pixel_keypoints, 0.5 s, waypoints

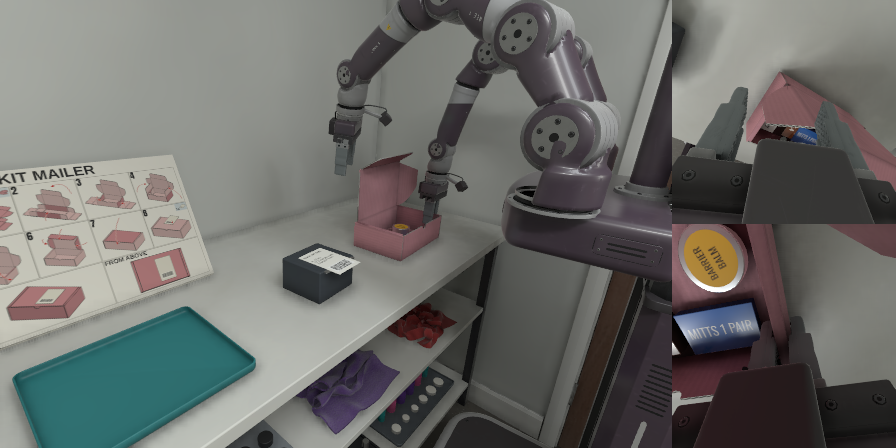R 294 -15 1172, -8 93 37, 62 -24 75, 14. L 21 -153 963, -9 84 53, 27 -49 83, 66. Base. Camera 423, 4 -94 -34

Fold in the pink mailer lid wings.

R598438500590494503593491497 L514348516512407515505425516 B500500500
